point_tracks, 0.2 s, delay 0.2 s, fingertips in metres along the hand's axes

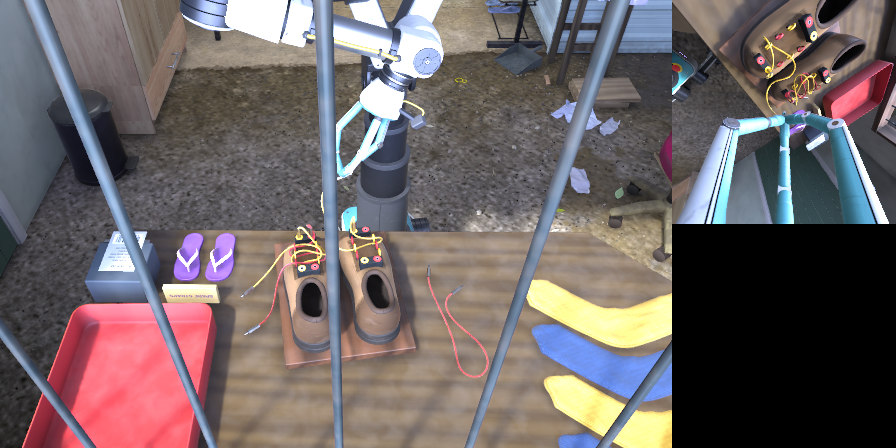R 15 -110 1205, -44 75 50, -75 0 -66, 0, tips 0 -4 199, 6 5 198, -4 3 199. Base. Camera 1835, -2 -69 -72
0: (370.1, 119.7, 1.145)
1: (346.0, 169.3, 1.212)
2: (338.7, 168.8, 1.199)
3 thumb: (0.000, -0.004, 0.199)
4 index: (0.006, 0.005, 0.198)
5 middle: (-0.004, 0.003, 0.199)
base: (0.000, 0.000, 0.000)

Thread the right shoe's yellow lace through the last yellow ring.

0: (388.1, 112.0, 1.154)
1: (362.1, 157.1, 1.232)
2: (354.2, 157.1, 1.217)
3 thumb: (0.000, 0.006, 0.195)
4 index: (-0.005, -0.003, 0.193)
5 middle: (0.009, -0.005, 0.193)
